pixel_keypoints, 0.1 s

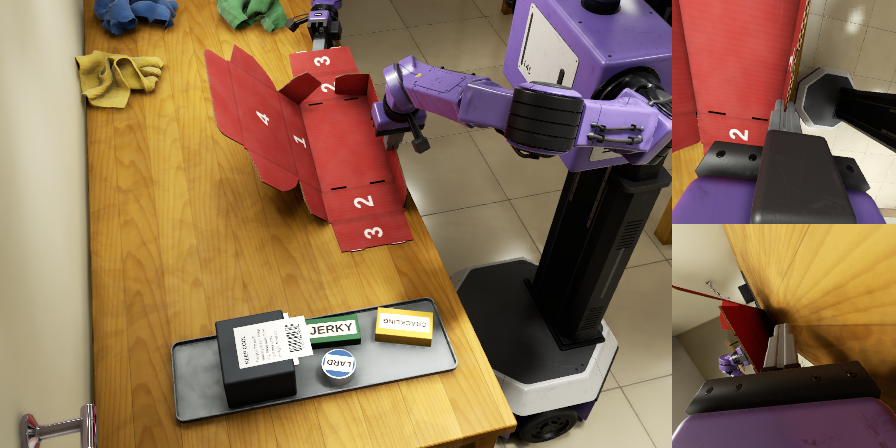R -44 -383 1722, -10 92 -38, 20 39 90, 0. L 111 -165 1450, -7 40 92, 98 -17 14, 2. Base. Camera 1028, 0 -69 -73

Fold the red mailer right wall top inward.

R490221476484280475486287476 L563329499557375499549378500 B500500500
